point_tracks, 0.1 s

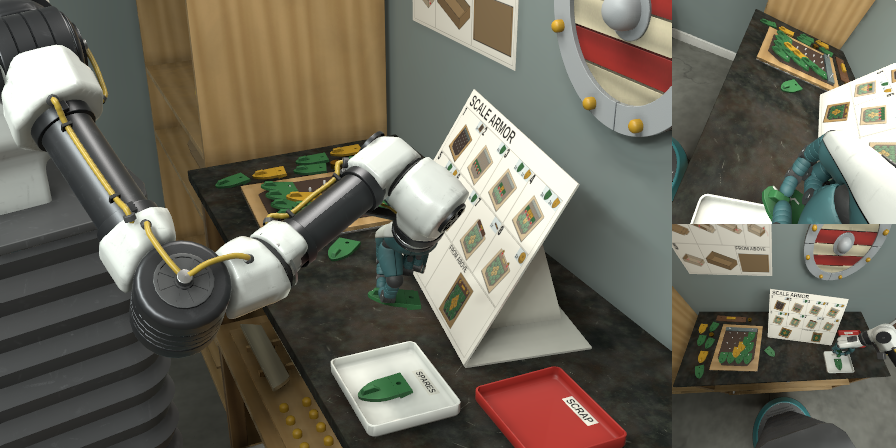R 64 98 1213, -13 89 43, -5 -44 90, 0, tips 17 35 106, 19 54 108, 6 45 63, -10 43 56, -22 42 50. Base. Camera 748, -4 -90 -44
0: (396.6, 215.7, 1.161)
1: (383.2, 298.9, 1.204)
2: (381.8, 291.4, 1.222)
3: (0.017, 0.035, 0.106)
4: (0.019, 0.054, 0.108)
5: (0.006, 0.045, 0.063)
6: (-0.010, 0.043, 0.056)
7: (-0.022, 0.042, 0.050)
base: (0.000, 0.000, 0.000)

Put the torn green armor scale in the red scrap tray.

0: (396.5, 215.6, 1.161)
1: (383.0, 298.9, 1.203)
2: (381.7, 291.4, 1.221)
3: (0.019, 0.042, 0.103)
4: (0.020, 0.048, 0.104)
6: (-0.011, 0.043, 0.056)
base: (-0.005, -0.014, -0.008)
